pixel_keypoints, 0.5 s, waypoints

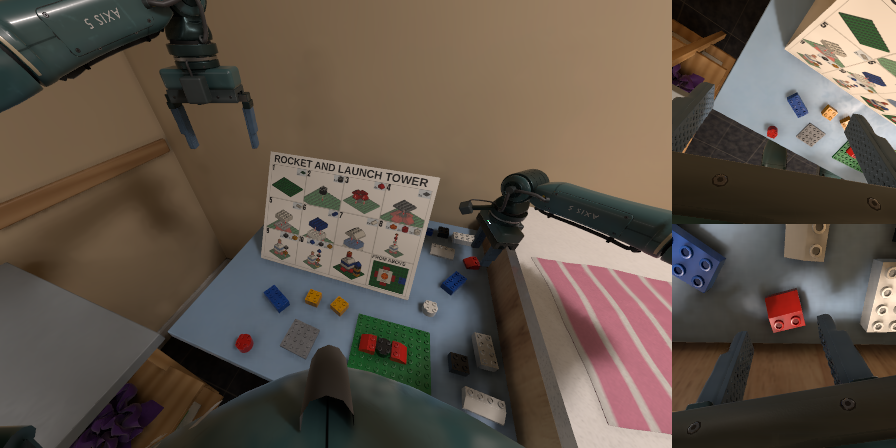R 389 77 601, 0 75 66, 10 -66 74, 54. L -222 -164 443, -1 75 66, 100 -1 3, 110. Base. Head -2 42. Camera 1313, 0 -75 -66

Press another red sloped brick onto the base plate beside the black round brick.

R662494512646560510636528510 L364266499 B500500500
